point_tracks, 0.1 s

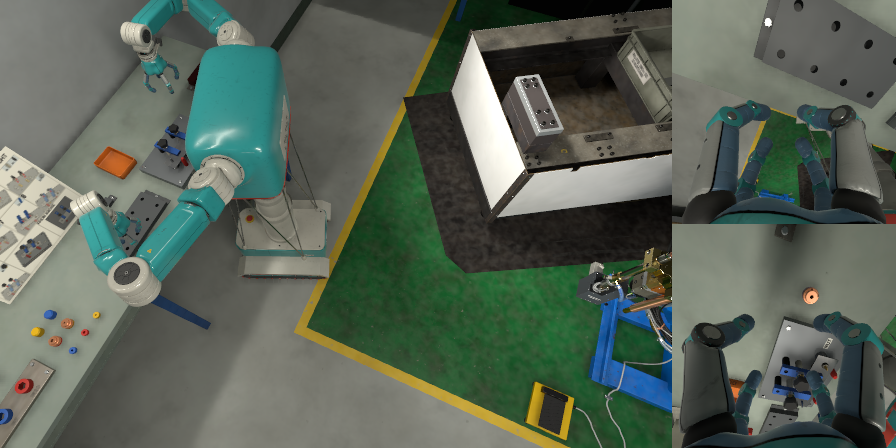R -630 -519 1455, 3 39 92, 63 71 -32, 80, tips 0 -47 123, 47 0 123, 0 47 123, -46 0 123. L -657 36 1257, 1 39 92, -69 -66 29, 41, tips 0 27 123, 27 0 123, 0 -27 123, -27 0 123. Base. Camera 1298, -1 -40 -92
0: (148.9, 56.6, 1.345)
1: (157.3, 74.1, 1.471)
2: (170.6, 90.2, 1.439)
3: (0.000, -0.047, 0.123)
4: (0.047, 0.000, 0.123)
5: (0.000, 0.047, 0.123)
6: (-0.046, 0.000, 0.123)
10: (107.9, 219.6, 1.146)
11: (123.3, 228.1, 1.265)
12: (133.6, 241.0, 1.248)
13: (0.000, 0.027, 0.123)
14: (0.027, 0.000, 0.123)
15: (0.000, -0.027, 0.123)
16: (-0.027, 0.000, 0.123)
base: (0.000, 0.000, 0.000)

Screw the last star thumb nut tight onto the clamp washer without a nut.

0: (148.9, 55.4, 1.346)
1: (156.2, 73.6, 1.472)
2: (171.6, 88.4, 1.442)
10: (107.9, 219.6, 1.146)
11: (123.3, 228.2, 1.265)
12: (133.5, 240.9, 1.248)
15: (0.000, -0.026, 0.123)
16: (-0.026, 0.000, 0.123)
